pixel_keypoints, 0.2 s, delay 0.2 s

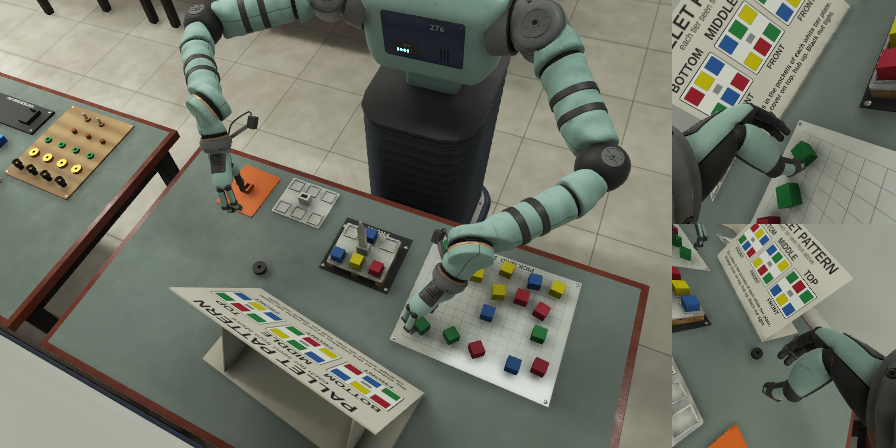R -211 -58 1105, 25 55 80, -11 83 -54, 38, tips 13 14 104, 18 65 105, 3 64 105. L 170 184 1009, 11 55 83, 79 -55 26, 38, tips 12 -14 104, 18 -64 105, 3 -65 105. Base. Camera 1008, -11 -55 -83

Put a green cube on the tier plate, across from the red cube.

R379406500406441502400477498t500500500i500500500m500500500 L585600506596626506572655505t500500500i500500500m500500500 B500500500
